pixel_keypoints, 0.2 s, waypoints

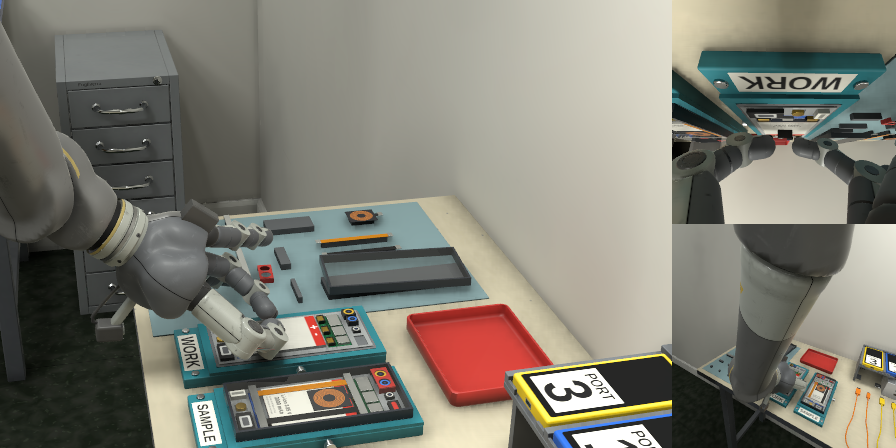R -62 100 1066, 74 48 47, -23 -47 85, 18, tips 0 -22 158, 30 124 157, 0 19 160, -30 125 157. Base. Camera 590, 1 -90 -44

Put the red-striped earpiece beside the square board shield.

R356542497443661498435628502t500500500i500501500m500499500r500500500 B500500500
